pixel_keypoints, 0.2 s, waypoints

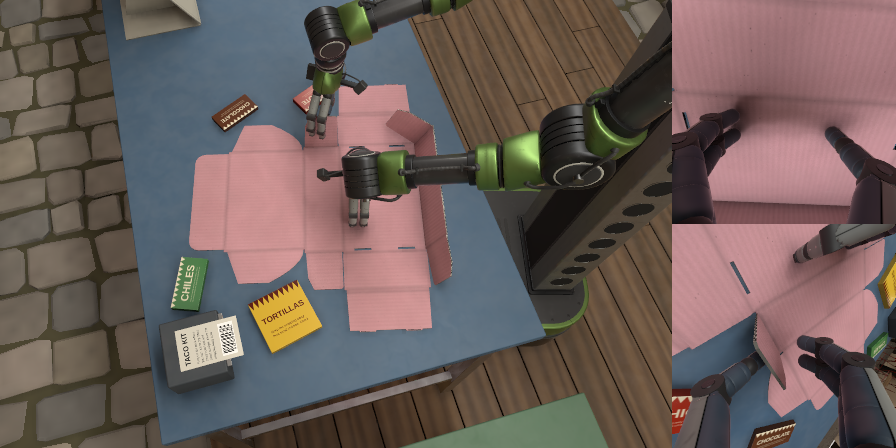R -34 -214 1250, -16 81 57, -26 52 -81, 29, tips 0 -24 146, 12 22 147, -12 23 146. L 46 -54 1228, -1 43 90, 0 -90 43, 93, tips 0 55 145, 12 -55 146, -12 -55 145. Base. Camera 1105, 0 -43 -90

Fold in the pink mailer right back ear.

R492308480487379480481391484t500500500i500500500m500500500 L525425511523434509524499512t500499500i500504501m500504501 B500500500
